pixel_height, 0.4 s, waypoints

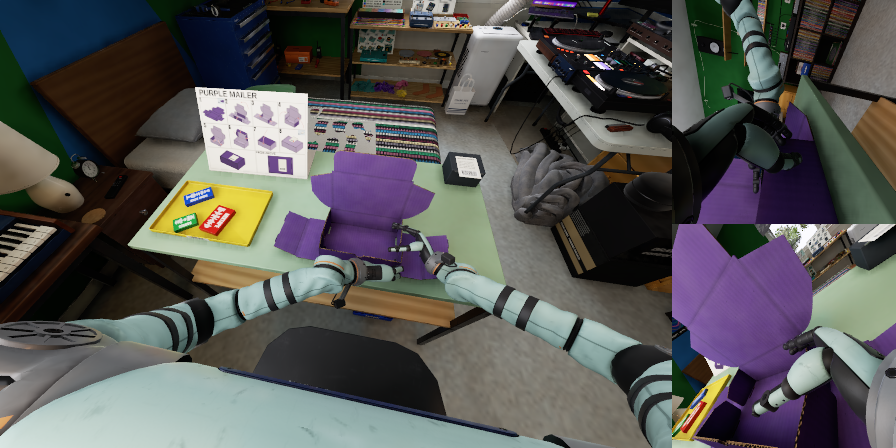R 162 549 341, -96 10 28, 29 16 94, 81, tips 13 -8 104, 17 86 105, 3 88 105. L 139 584 251, 40 79 47, -91 36 18, 22, tips 13 -22 104, 18 -57 105, 3 -56 104. Base. Head 10 52. Camera 641, -1 82 58, 100 1 0

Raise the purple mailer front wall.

R391240072525509500499t500500500i500501500m491500499 L387269057500499500502t500500500i500500501m499497502 B500500500
